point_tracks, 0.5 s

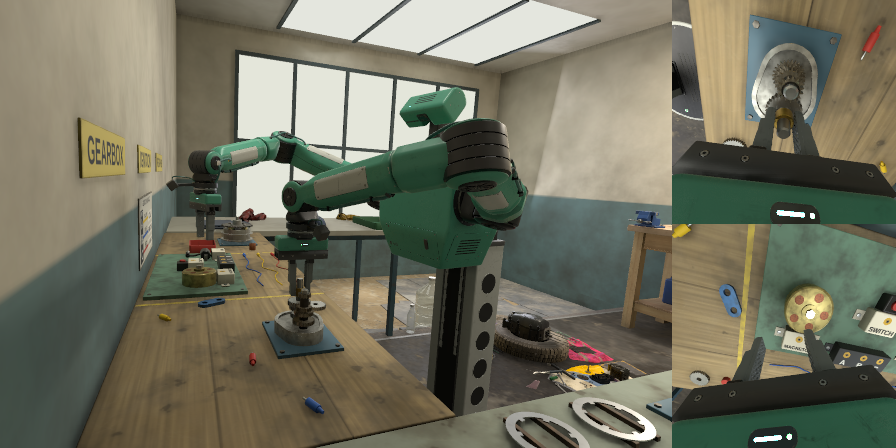R -384 31 1113, -5 99 12, -70 -12 71, 50. L -81 147 854, -5 99 13, -93 0 -36, 22. Base. Camera 360, 5 -99 -12
0: (204.3, 192.6, 1.098)
1: (209.6, 235.3, 1.088)
2: (198.8, 231.9, 1.138)
10: (300.7, 235.6, 0.838)
11: (289.6, 288.9, 0.846)
12: (307.8, 287.7, 0.861)
base: (0.000, 0.000, 0.000)

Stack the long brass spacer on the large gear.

10: (300.5, 241.1, 0.840)
11: (286.4, 294.5, 0.844)
12: (310.6, 292.8, 0.864)
